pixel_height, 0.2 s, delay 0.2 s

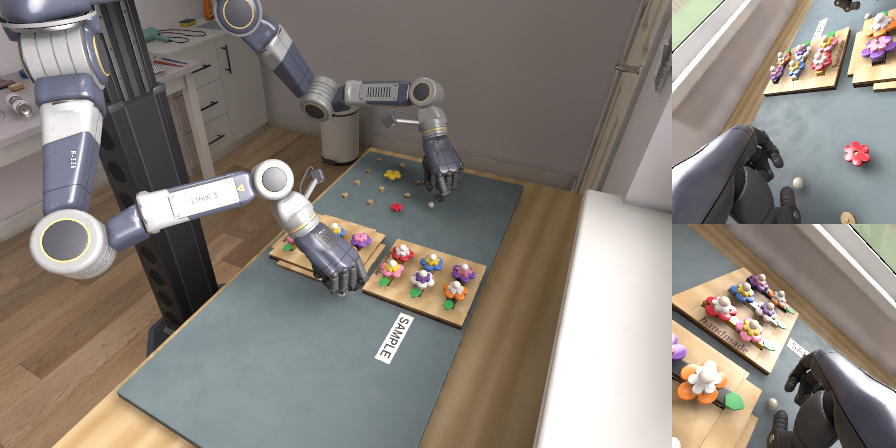R -12 572 575, 0 100 0, 88 0 -48, 13, tips 17 27 106, 17 67 107, 6 43 74, -10 41 66, -22 39 59. L 215 568 864, 0 100 0, -28 0 96, 13, tips 17 -27 107, 17 -67 108, 6 -43 74, -10 -40 66, -22 -39 60. Base. Camera 614, -2 60 80, 100 3 0

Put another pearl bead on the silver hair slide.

R339295014500500500493t501505500i501495500m500500500r500500500l500500499 L433195046500500500501t500500500i500500500m500500500r500501499l500500500 B500500500
